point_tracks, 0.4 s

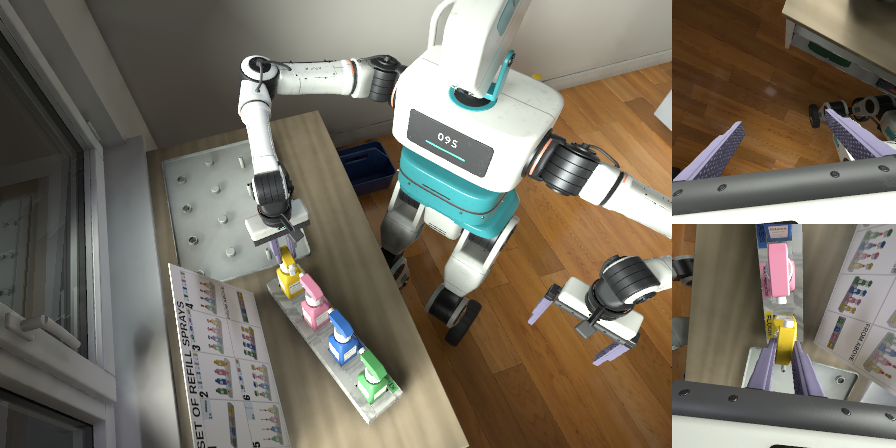R -121 75 1095, 2 56 83, -90 37 -23, 23. L 471 233 934, 2 56 83, -78 -51 36, 128. Base. Camera 1168, -2 -56 -83
0: (278.3, 226.5, 0.995)
1: (292.8, 250.7, 1.099)
2: (276.3, 257.6, 1.090)
10: (590.8, 313.4, 0.834)
11: (531.0, 315.4, 0.961)
12: (600.7, 358.8, 0.907)
base: (0.000, 0.000, 0.000)

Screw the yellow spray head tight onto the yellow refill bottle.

0: (278.2, 226.7, 0.995)
1: (302.2, 246.9, 1.105)
2: (266.5, 261.9, 1.084)
10: (590.8, 313.4, 0.834)
11: (531.0, 315.5, 0.961)
12: (600.6, 358.8, 0.907)
